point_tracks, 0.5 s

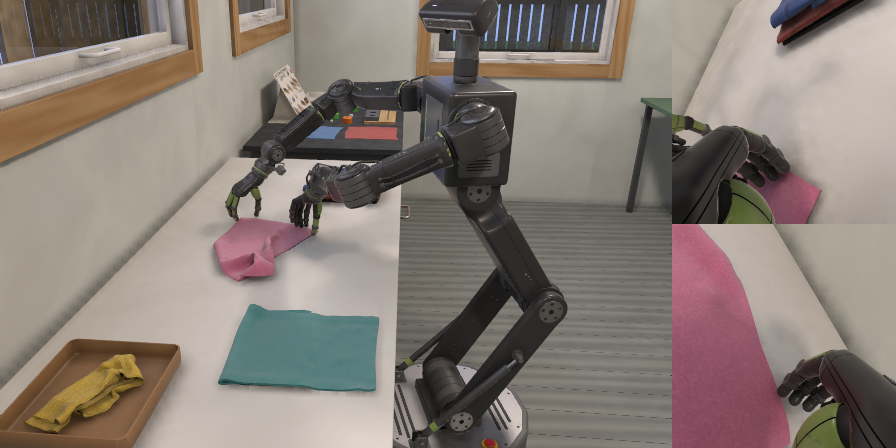R -292 -31 1948, -3 91 42, -87 18 -45, 54, tips 15 12 124, 21 81 126, 4 81 125, -13 82 122, -28 84 109. L -83 9 1863, -8 94 34, 44 34 -83, 54, tips 15 -13 124, 21 -82 125, 4 -82 125, -13 -82 121, -27 -84 109. Base. Camera 1534, 0 -93 -38
0: (244.0, 179.0, 1.898)
1: (255.7, 211.7, 1.965)
2: (234.4, 215.5, 1.932)
3: (0.015, 0.012, 0.124)
4: (0.021, 0.081, 0.126)
5: (0.004, 0.081, 0.125)
6: (-0.013, 0.082, 0.122)
7: (-0.028, 0.084, 0.109)
10: (311.0, 189.1, 1.822)
11: (313.3, 230.2, 1.832)
12: (303.6, 222.0, 1.893)
13: (0.015, -0.013, 0.124)
14: (0.021, -0.082, 0.125)
15: (0.004, -0.082, 0.125)
16: (-0.013, -0.082, 0.121)
17: (-0.027, -0.084, 0.109)
base: (0.000, 0.000, 0.000)

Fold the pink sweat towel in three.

0: (244.4, 181.6, 1.901)
1: (256.2, 214.2, 1.968)
2: (234.8, 218.1, 1.934)
6: (-0.012, 0.082, 0.122)
7: (-0.027, 0.084, 0.110)
10: (311.2, 191.3, 1.825)
11: (313.5, 232.2, 1.835)
12: (303.9, 224.0, 1.897)
17: (-0.028, -0.083, 0.109)
